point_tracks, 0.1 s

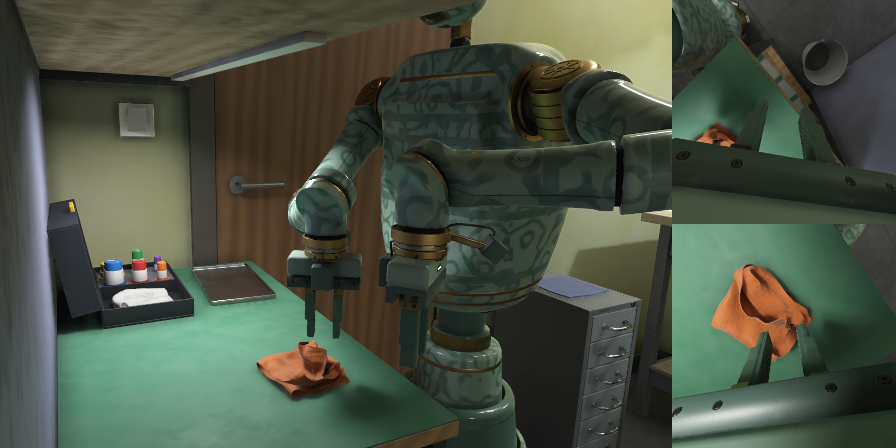R -19 166 822, -2 98 19, 100 4 -8, 29. L 95 153 636, -3 98 19, -38 16 -91, 36. Base. Camera 404, 3 -98 -19
0: (324.2, 254.2, 0.799)
1: (307.4, 326.8, 0.824)
2: (338.1, 328.5, 0.821)
10: (418.6, 252.9, 0.613)
11: (406.4, 357.0, 0.611)
12: (417.8, 339.6, 0.661)
base: (0.000, 0.000, 0.000)

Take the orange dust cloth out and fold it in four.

0: (326.7, 253.9, 0.799)
1: (309.8, 326.8, 0.823)
2: (340.6, 327.8, 0.822)
10: (418.6, 252.8, 0.613)
11: (406.4, 356.9, 0.611)
12: (417.8, 339.5, 0.661)
